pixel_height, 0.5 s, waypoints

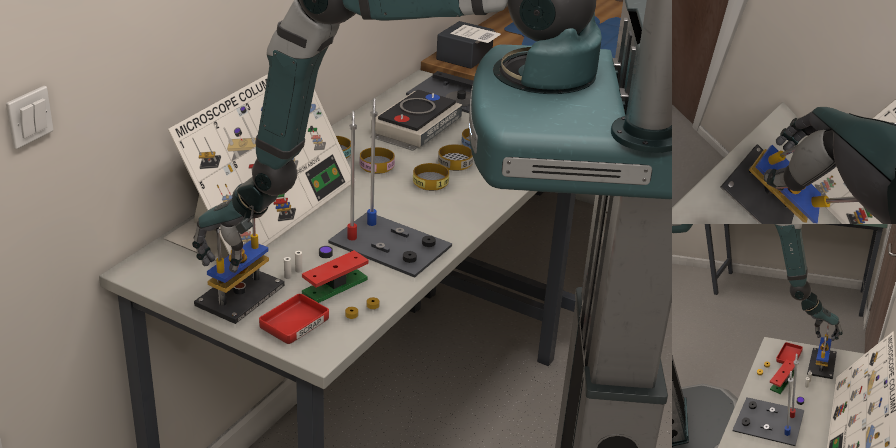R -209 1113 1665, 0 100 0, -87 0 50, 39, tips 15 20 124, 24 74 125, 6 74 125. Base. Camera 1220, 0 53 85, 100 0 0

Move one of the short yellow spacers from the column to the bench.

R220260108500500500483t500508500i500490500m500490500 B500500500
